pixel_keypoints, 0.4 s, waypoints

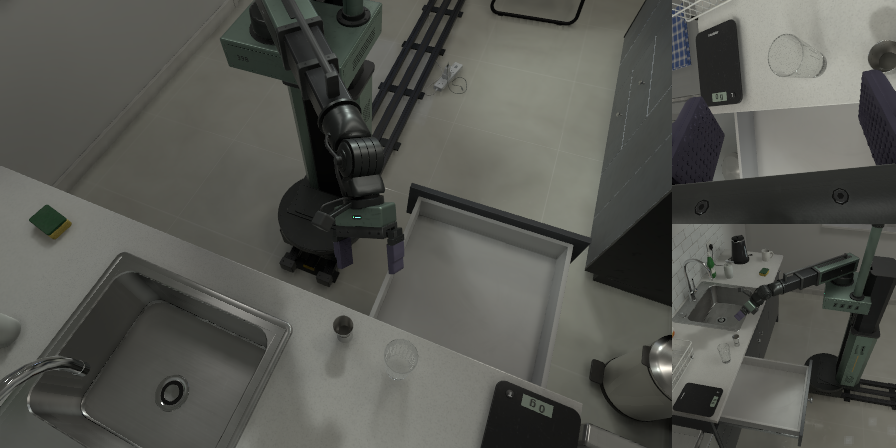R 59 68 730, 10 98 18, -81 -2 58, 94. Camera 1872, -7 -51 -86

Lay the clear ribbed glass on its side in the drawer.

R554468472594570483527576425
